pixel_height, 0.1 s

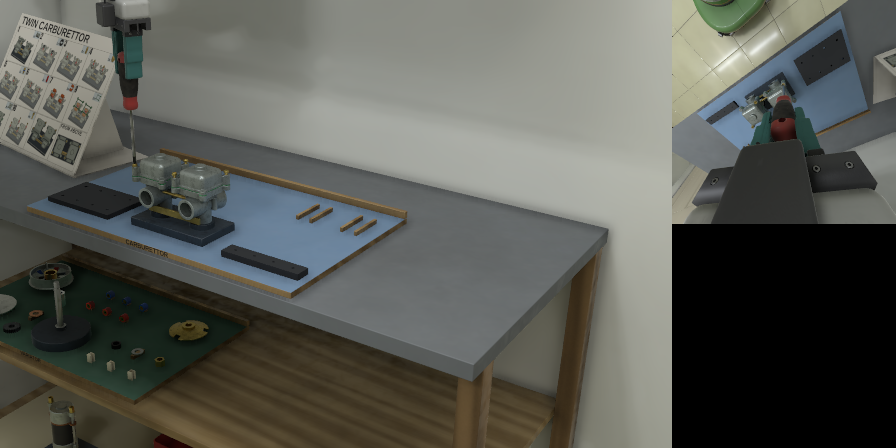R -348 404 1602, -1 100 0, -58 -1 81, 31. Base. Camera 705, 1 39 92, 100 -2 0

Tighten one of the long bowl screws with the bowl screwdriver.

R128066305500465500490 B500500500
